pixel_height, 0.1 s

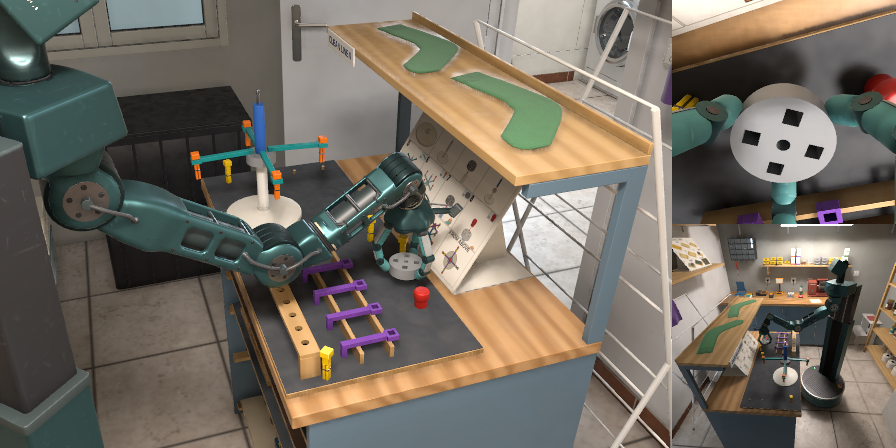R 148 775 1164, 1 100 1, -43 1 -90, 62, tips 0 -39 152, 34 19 152, -35 20 152. Base. Camera 834, 0 51 86, 100 -1 0

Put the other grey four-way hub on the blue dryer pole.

R402240105500499500485t500511497i486492496m515492496 B500500500
